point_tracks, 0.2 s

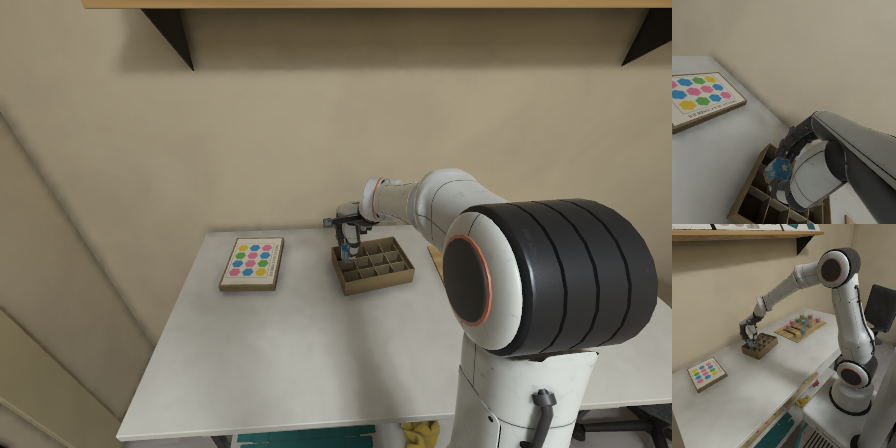R 36 67 874, -2 77 64, -25 -62 74, 37, tips 21 37 177, 34 95 178, 9 96 177, -14 60 80, -31 59 73. Base. Camera 699, 0 -80 -60
0: (349.6, 213.5, 0.797)
1: (350.2, 253.1, 0.852)
2: (344.6, 239.8, 0.895)
3: (0.021, 0.037, 0.177)
4: (0.034, 0.095, 0.178)
5: (0.009, 0.096, 0.177)
6: (-0.014, 0.060, 0.080)
7: (-0.031, 0.059, 0.073)
base: (0.000, 0.000, 0.000)

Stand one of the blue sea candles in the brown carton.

0: (349.0, 214.9, 0.802)
1: (349.3, 252.5, 0.863)
2: (345.0, 242.6, 0.894)
3: (0.023, 0.044, 0.175)
4: (0.033, 0.090, 0.177)
5: (0.009, 0.092, 0.176)
6: (-0.015, 0.060, 0.080)
7: (-0.030, 0.059, 0.073)
